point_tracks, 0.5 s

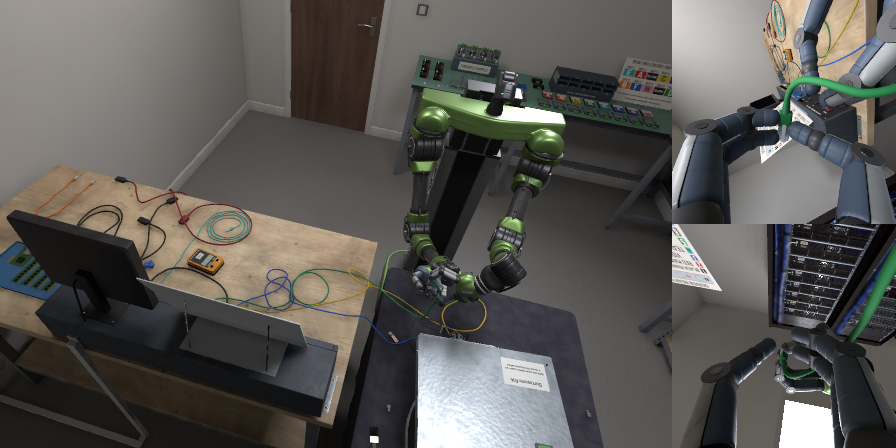R 286 209 1243, -29 27 -92, 87 49 -13, 17, tips 0 -18 145, 12 16 147, -12 16 146. L 279 187 1192, -95 -4 31, 6 95 31, 7, tips 0 12 129, 12 -12 129, -12 -11 130. Base. Camera 2107, 8 -70 -70
0: (427.2, 273.8, 1.353)
1: (419.5, 285.5, 1.245)
2: (429.7, 291.3, 1.241)
3: (0.000, -0.018, 0.145)
4: (0.012, 0.016, 0.147)
5: (-0.012, 0.016, 0.146)
10: (467.3, 287.7, 1.154)
11: (426.0, 288.0, 1.196)
12: (426.1, 280.1, 1.188)
13: (0.000, 0.012, 0.129)
14: (0.012, -0.012, 0.129)
15: (-0.012, -0.011, 0.130)
base: (0.000, 0.000, 0.000)

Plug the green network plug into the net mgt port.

0: (432.3, 271.9, 1.334)
1: (421.8, 281.8, 1.230)
2: (431.8, 288.9, 1.223)
3: (0.000, -0.018, 0.146)
5: (-0.012, 0.017, 0.147)
10: (467.1, 287.6, 1.154)
11: (425.8, 287.0, 1.195)
12: (425.8, 281.2, 1.189)
13: (0.000, 0.001, 0.124)
14: (0.012, -0.003, 0.125)
15: (-0.012, 0.000, 0.123)
